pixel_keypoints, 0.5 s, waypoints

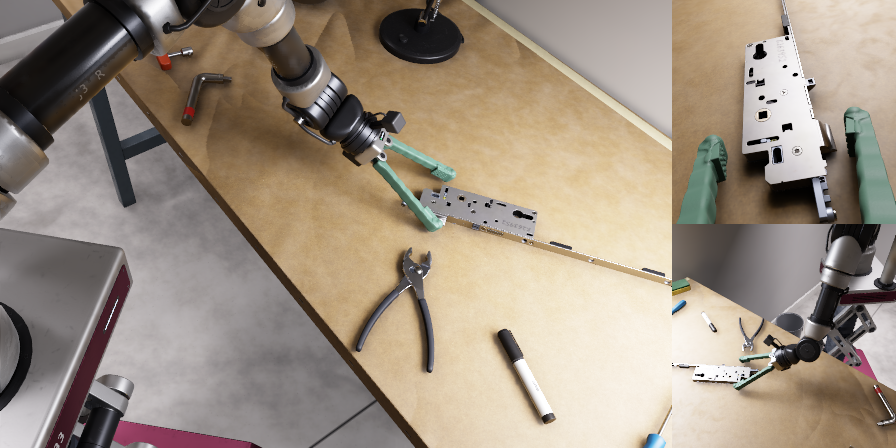R 168 -41 1039, 76 56 31, -30 74 -60, 96. Camera 799, 7 -62 -78

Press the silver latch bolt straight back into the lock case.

R521327445588362449571439446
